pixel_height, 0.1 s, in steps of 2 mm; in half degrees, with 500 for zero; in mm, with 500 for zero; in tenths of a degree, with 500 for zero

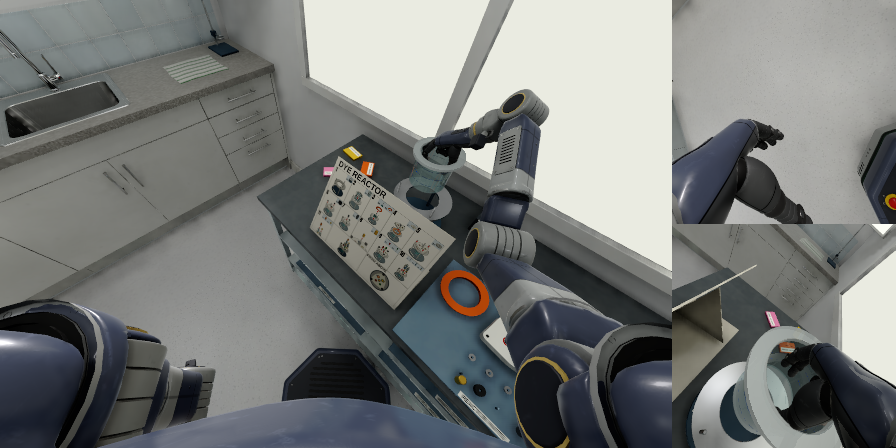R 306 475 535, 1 100 -3, -68 2 73, 55, tips 13 24 125, 24 98 126, 6 90 127, -10 40 66, -22 39 60. L -467 976 -60, 43 81 -40, 71 -57 -41, 96, tips 15 12 123, 21 -106 124, 4 -106 125, -13 -107 122, -28 -104 102. Base. Camera 1550, 0 82 57, 100 0 0

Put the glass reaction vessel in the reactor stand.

R436167536501500500541t504461495i500500500m499530490r500500500l500500500 L195403287500500500500 B500500500
